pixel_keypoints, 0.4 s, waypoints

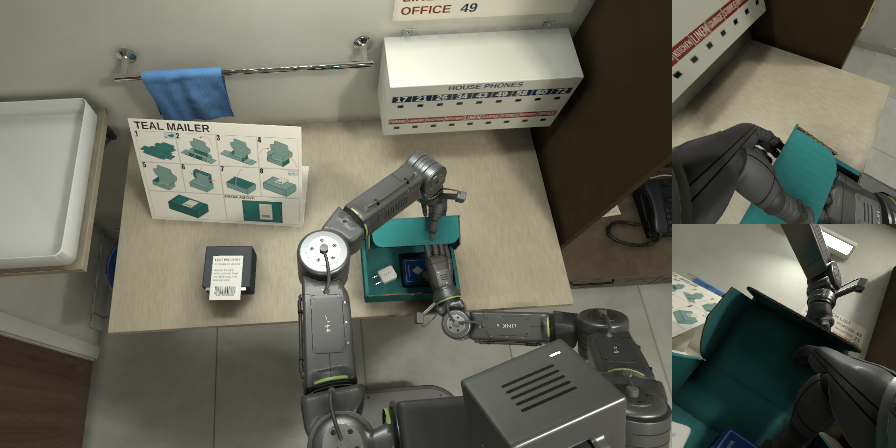R 210 72 1225, -31 -44 84, -4 -88 -48, 81, tips 13 -30 90, 18 110 89, 3 111 91, -10 111 88, -26 105 69. L 236 8 1153, 4 87 48, -40 46 -80, 70, tips 13 3 105, 18 -80 105, 4 -79 106, -10 -76 102, -24 -77 91. Base. Camera 2052, -1 -39 -92

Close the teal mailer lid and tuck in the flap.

R611570465585583466584524492t499497498i500500500m500500500r499504497l500500500 L601440499594519509600495498t501494501i500505501m500500500r500500500l500500500 B500500500
